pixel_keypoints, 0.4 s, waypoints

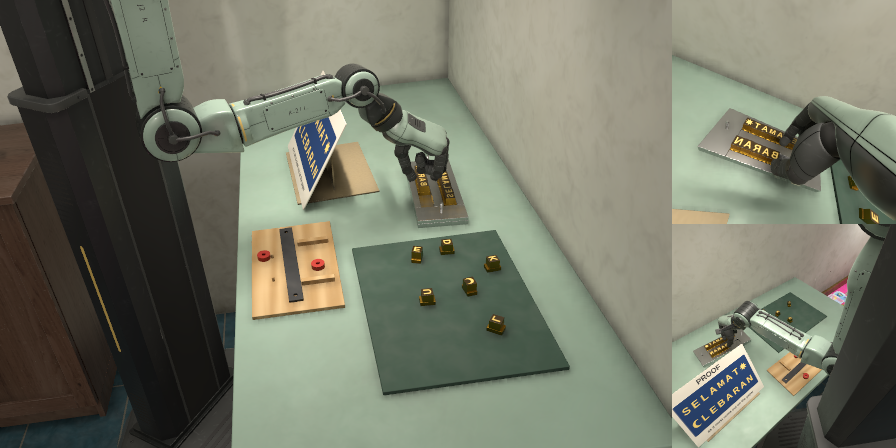R 180 -104 1361, 9 71 70, 99 -1 -11, 13, tips 19 33 148, 21 80 150, 8 52 86, -13 49 77. Base. Camera 757, -8 -82 -56

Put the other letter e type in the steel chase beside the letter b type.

R578352458574422464592428454t500500500i500499500m500501502r500500502 B500500500
